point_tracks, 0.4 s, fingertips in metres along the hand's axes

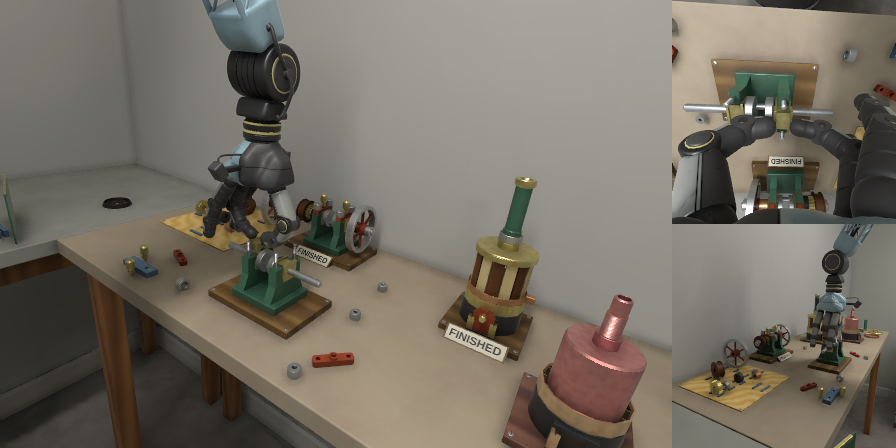R -137 28 670, -11 93 36, -81 -29 50, 15, tips 0 -21 158, 30 95 176, 0 17 160, -30 95 176. Base. Camera 1253, 9 -93 -36
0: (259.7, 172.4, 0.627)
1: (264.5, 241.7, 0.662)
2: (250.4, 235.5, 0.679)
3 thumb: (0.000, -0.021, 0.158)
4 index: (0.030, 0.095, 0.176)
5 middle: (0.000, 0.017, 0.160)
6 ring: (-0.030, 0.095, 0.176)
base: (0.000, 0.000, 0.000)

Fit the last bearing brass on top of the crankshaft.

0: (259.3, 178.2, 0.630)
1: (261.2, 245.6, 0.668)
2: (252.9, 241.9, 0.678)
3 thumb: (0.000, -0.017, 0.155)
4 index: (0.030, 0.096, 0.176)
5 middle: (0.000, 0.009, 0.156)
